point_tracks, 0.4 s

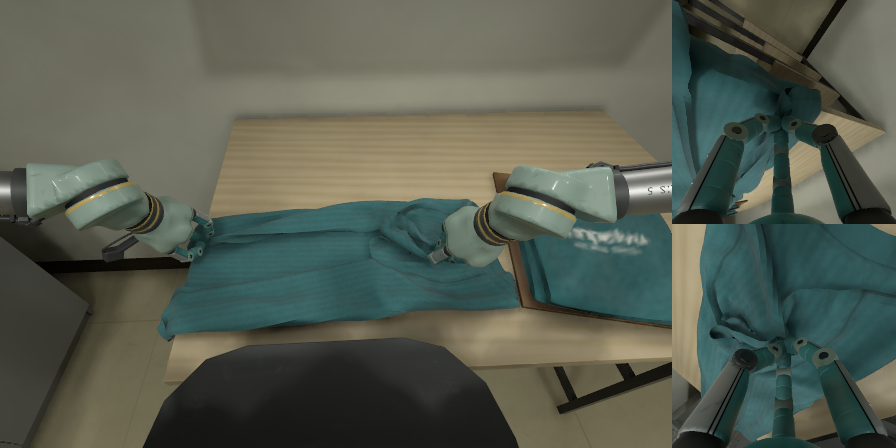R 191 53 590, -18 33 93, 2 94 -33, 0, tips 0 -3 147, 7 3 148, -7 3 148. L -265 28 623, 11 27 96, -90 -39 22, 1, tips 0 5 147, 8 -7 146, -7 -8 147. Base. Head -3 50. Camera 537, 0 -64 -77
0: (478.3, 231.8, 0.479)
1: (439.0, 246.6, 0.593)
2: (440.3, 257.2, 0.587)
3: (0.000, -0.003, 0.147)
4: (0.007, 0.003, 0.148)
5: (-0.007, 0.003, 0.148)
10: (157.8, 220.1, 0.508)
11: (192.9, 235.4, 0.625)
12: (201.9, 239.8, 0.621)
13: (0.000, 0.005, 0.147)
14: (0.008, -0.007, 0.146)
15: (-0.007, -0.008, 0.147)
base: (0.000, 0.000, 0.000)
head: (-0.052, 0.873)

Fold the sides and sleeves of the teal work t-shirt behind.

0: (478.9, 232.7, 0.478)
1: (437.5, 232.9, 0.602)
2: (442.9, 273.9, 0.576)
3: (0.000, 0.030, 0.120)
4: (-0.033, -0.019, 0.106)
5: (0.036, -0.021, 0.104)
10: (156.7, 220.2, 0.509)
11: (183.4, 231.4, 0.630)
12: (210.9, 245.0, 0.615)
13: (0.000, -0.029, 0.120)
14: (-0.026, 0.015, 0.110)
15: (0.031, 0.017, 0.107)
head: (-0.050, 0.873)
